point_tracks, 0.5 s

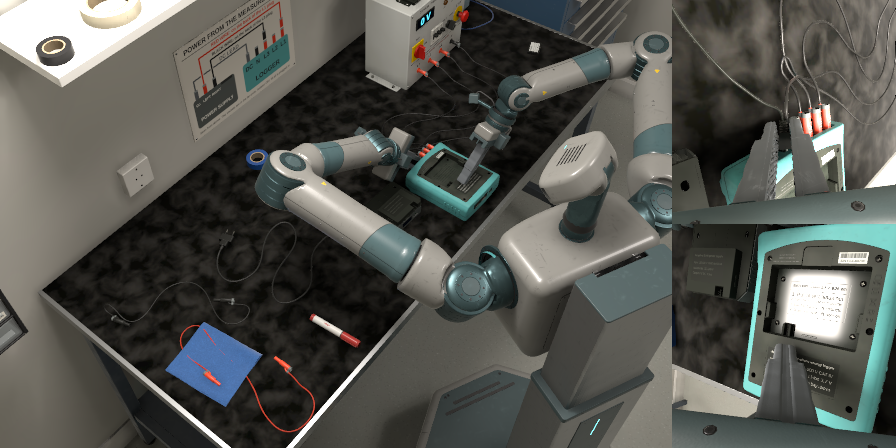R 334 -120 1937, -41 77 48, 56 -21 80, 0. L 209 -170 2017, 45 5 89, 44 -88 -17, 14. Base. Camera 1501, -3 -63 -77
0: (486.0, 139.2, 1.879)
1: (461.1, 177.9, 1.929)
2: (464.4, 176.7, 1.945)
10: (395.2, 154.8, 1.910)
11: (414.5, 155.0, 2.014)
12: (408.9, 166.1, 2.020)
base: (0.000, 0.000, 0.000)

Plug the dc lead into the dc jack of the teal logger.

0: (485.1, 142.6, 1.886)
1: (460.4, 181.0, 1.936)
2: (463.7, 179.8, 1.952)
10: (397.5, 156.1, 1.907)
11: (416.0, 158.5, 2.012)
12: (412.6, 165.1, 2.015)
base: (0.000, 0.000, -0.001)
